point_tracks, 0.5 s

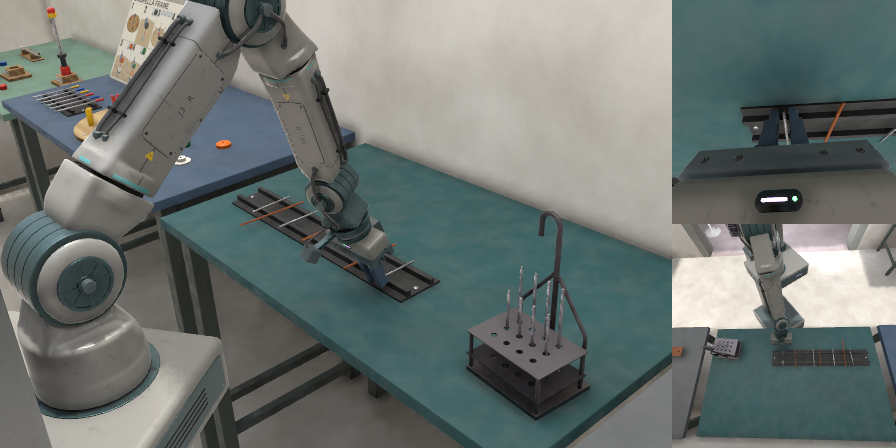R 72 95 1317, 35 69 63, -64 -31 70, 13. Base. Camera 1522, -7 -88 -46
0: (353.0, 230.0, 1.241)
1: (382.2, 279.9, 1.305)
2: (369.4, 273.1, 1.329)
base: (0.000, 0.000, 0.000)

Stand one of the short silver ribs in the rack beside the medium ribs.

0: (353.0, 229.8, 1.241)
1: (379.6, 278.4, 1.310)
2: (371.8, 274.2, 1.324)
